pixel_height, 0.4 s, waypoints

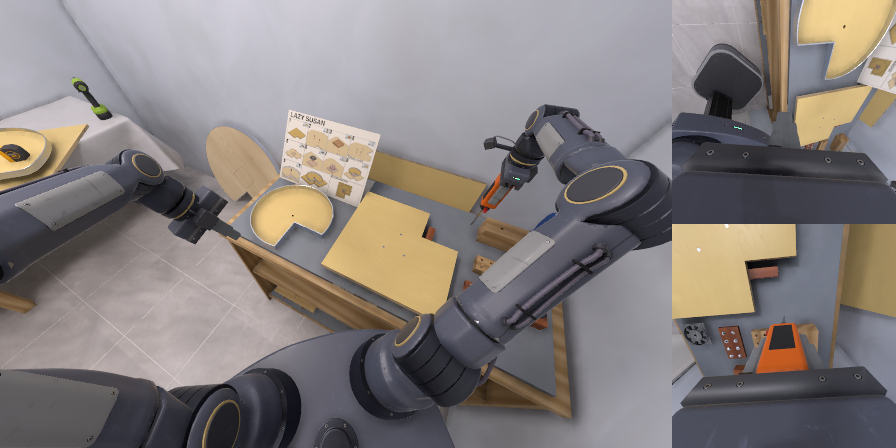R 478 479 484, -1 100 -1, 47 1 88, 42. L -251 449 319, 41 91 11, 52 -33 79, 0. Base. Head -14 52. Camera 739, 0 79 62, 100 0 0

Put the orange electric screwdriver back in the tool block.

R533197247500500499490 L233233290 B500500500
